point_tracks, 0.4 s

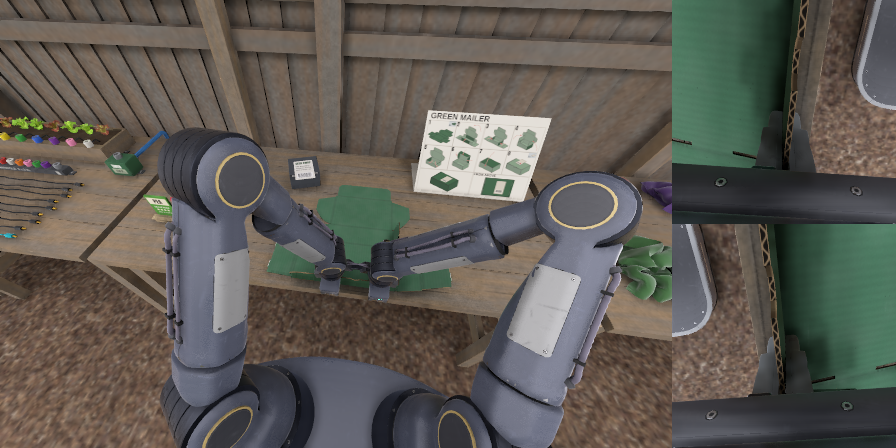R 115 184 731, 3 47 88, 14 -88 46, 2. L -7 170 743, 3 47 88, -14 88 -46, 2. Base. Head 8 50. Camera 700, 0 -64 -77
0: (379.7, 274.3, 0.625)
1: (374.2, 289.8, 0.726)
2: (374.8, 282.2, 0.736)
10: (330.9, 268.0, 0.637)
11: (332.2, 284.2, 0.738)
12: (333.3, 276.8, 0.748)
base: (0.000, 0.000, 0.000)
head: (0.138, 0.873)

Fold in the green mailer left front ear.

0: (380.1, 274.3, 0.626)
1: (374.6, 289.5, 0.727)
2: (375.1, 282.7, 0.736)
10: (331.0, 268.4, 0.638)
11: (331.6, 289.2, 0.733)
12: (334.0, 272.5, 0.756)
head: (0.137, 0.873)
